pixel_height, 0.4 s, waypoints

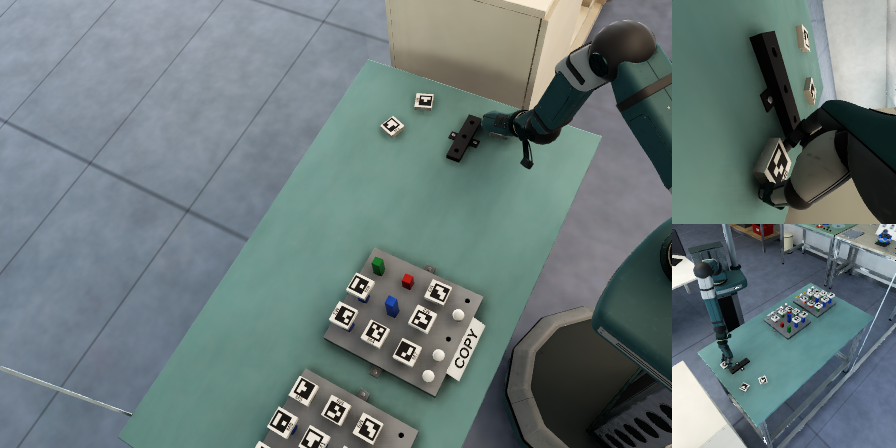R 237 1308 921, 23 86 46, -89 -1 47, 26, tips 13 18 124, 15 74 126, 7 44 68. Base. Camera 1322, -13 88 45, 99 15 0

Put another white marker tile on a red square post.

R500128014462553532486t503510499i501490499m500500496
